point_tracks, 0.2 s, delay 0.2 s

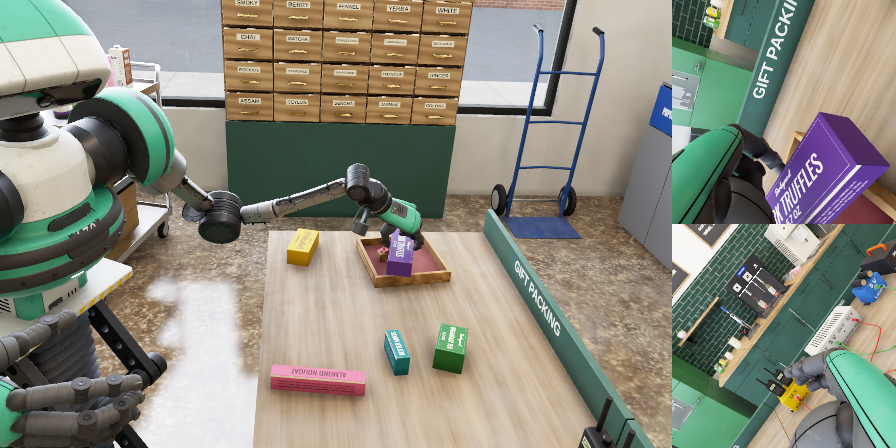R -221 118 525, 66 -23 71, 72 44 -53, 96, tips 15 -12 123, 21 106 124, 4 106 125, -13 107 122, -28 104 102. L 157 49 1354, 5 58 81, -98 -11 14, 34, tips 15 -13 124, 16 -78 126, 6 -45 62, -10 -43 56, -22 -42 51. Base. Camera 769, 5 -88 -47
0: (-58.1, 412.8, 0.439)
1: (63.1, 318.4, 0.556)
2: (126.8, 389.1, 0.494)
3: (0.015, -0.012, 0.123)
4: (0.021, 0.106, 0.124)
5: (0.004, 0.106, 0.125)
6: (-0.013, 0.107, 0.122)
7: (-0.028, 0.104, 0.102)
10: (404.0, 213.3, 1.257)
11: (390.1, 242.4, 1.358)
12: (412.8, 245.1, 1.351)
13: (0.015, -0.013, 0.124)
14: (0.016, -0.078, 0.126)
15: (0.006, -0.045, 0.062)
16: (-0.010, -0.043, 0.056)
17: (-0.022, -0.042, 0.051)
base: (0.000, 0.000, 0.000)

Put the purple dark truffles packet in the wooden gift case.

0: (-58.5, 413.0, 0.439)
1: (62.7, 318.5, 0.556)
2: (126.4, 389.3, 0.494)
10: (429.6, 204.2, 1.307)
11: (411.2, 234.1, 1.402)
12: (426.6, 233.8, 1.406)
13: (0.016, -0.031, 0.122)
14: (0.017, -0.060, 0.123)
15: (0.006, -0.044, 0.063)
16: (-0.010, -0.044, 0.056)
17: (-0.022, -0.042, 0.050)
